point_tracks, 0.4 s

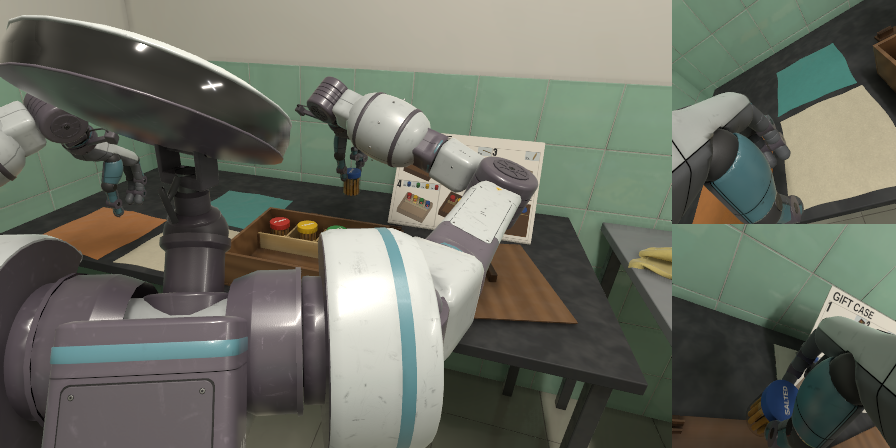R 45 -153 1177, 2 87 49, 64 -39 66, 30, tips 21 23 153, 22 91 154, 9 55 79. L -483 -50 949, -2 90 43, -11 43 -90, 48, tips 21 -24 153, 30 -92 154, 6 -92 154. Base. Camera 1334, 3 -90 -43
0: (350.7, 128.4, 1.118)
1: (345.4, 172.2, 1.161)
2: (356.1, 167.0, 1.194)
3: (0.021, 0.023, 0.153)
4: (0.022, 0.091, 0.154)
5: (0.009, 0.055, 0.079)
10: (115.3, 150.8, 0.897)
11: (117.5, 207.2, 0.919)
12: (134.0, 196.1, 0.979)
13: (0.021, -0.024, 0.153)
14: (0.030, -0.092, 0.154)
15: (0.006, -0.092, 0.154)
base: (0.000, 0.000, 0.000)

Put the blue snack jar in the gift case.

0: (356.5, 135.6, 1.046)
1: (352.5, 181.2, 1.094)
2: (362.0, 177.6, 1.113)
3: (0.024, 0.041, 0.150)
4: (0.024, 0.075, 0.151)
5: (0.009, 0.056, 0.078)
10: (115.3, 150.7, 0.897)
11: (117.4, 207.2, 0.919)
12: (134.0, 196.0, 0.980)
13: (0.021, -0.023, 0.153)
